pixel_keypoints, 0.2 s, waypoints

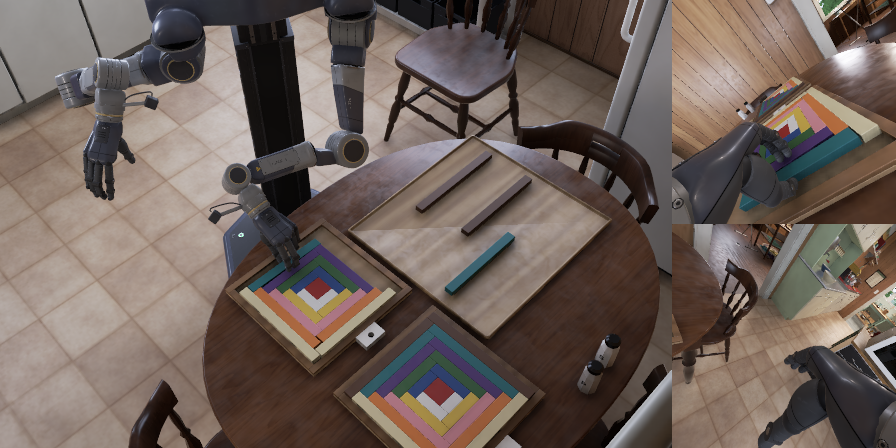R -499 -109 1657, 5 64 76, -28 74 -61, 96, tips 15 -12 123, 21 106 124, 4 106 125, -13 107 122, -28 104 102. L -124 94 1765, 28 79 54, -63 -27 73, 29, tips 15 -24 124, 24 -68 125, 7 -69 125, -10 -41 61, -22 -40 54. Base. Camera 1434, -5 -64 -76

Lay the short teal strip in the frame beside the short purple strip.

R269372500296403500273455500 L432495498442548499456558496t501500500i500498500m500498500r500500502l500500501 B500500500
